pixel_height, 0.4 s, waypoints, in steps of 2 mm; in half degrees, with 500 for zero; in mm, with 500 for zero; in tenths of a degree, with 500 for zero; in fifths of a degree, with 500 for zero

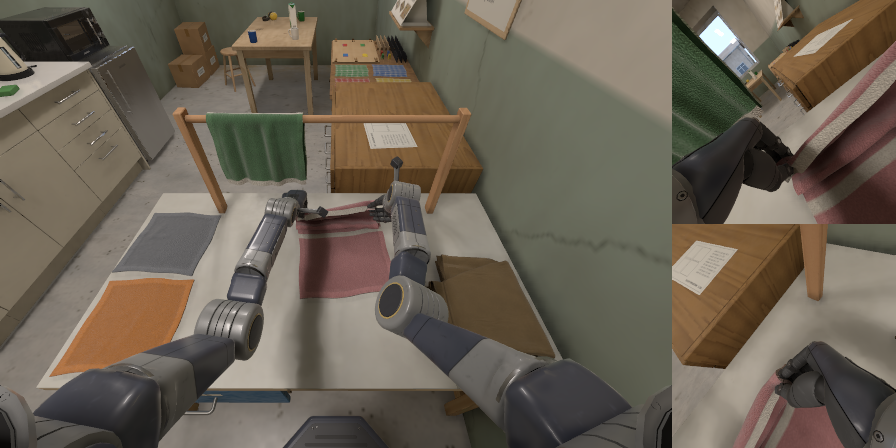R 121 619 634, -64 62 45, 77 52 38, 0, tips 15 43 124, 22 53 126, 3 49 126, -12 47 122, -28 49 109. L -112 649 632, 2 96 27, -6 27 -96, 0, tips 13 -37 124, 22 -50 126, 3 -51 126, -12 -47 121, -28 -49 109. Base. Head 0 48. Camera 1535, 0 75 67, 100 0 0

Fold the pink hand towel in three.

R372216447492500500500t507543473i496474486m503486491r500500500l500500500 L303219434492499501501t508458476i495526486m502513493r500500500l500499500 B500500500 E500500
